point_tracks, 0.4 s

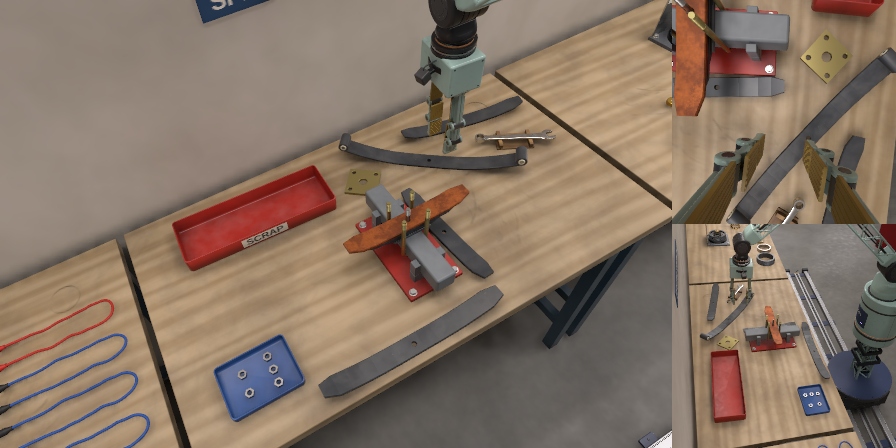R 256 -215 1149, 9 59 81, -39 -72 57, 60. Base. Camera 960, -9 -60 -79
0: (446.3, 93.3, 1.053)
1: (450.1, 143.9, 1.127)
2: (433.0, 123.5, 1.172)
base: (0.000, 0.000, 0.000)

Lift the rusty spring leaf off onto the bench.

0: (431.7, 108.8, 0.963)
1: (438.0, 163.0, 1.034)
2: (418.6, 141.3, 1.081)
